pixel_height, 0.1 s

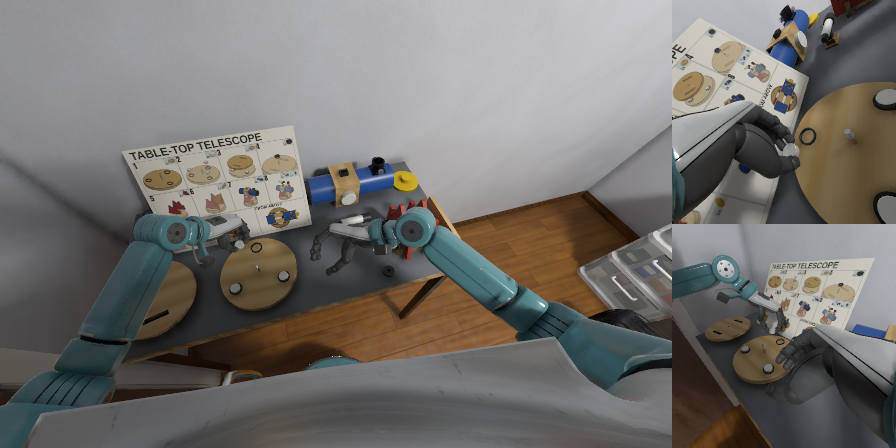R -29 512 236, -54 71 -46, -65 0 76, 33, tips 15 23 124, 24 71 125, 6 71 125. L -270 587 329, -1 100 0, -46 -1 -89, 18, tips 15 -28 124, 24 -61 125, 6 -62 125. Base. Camera 654, 0 83 56, 100 0 0

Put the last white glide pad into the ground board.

R323261142500500500501t500500500i500500500m500500500 L250242057500512499485t501490498i499504498m500505498 B500500500
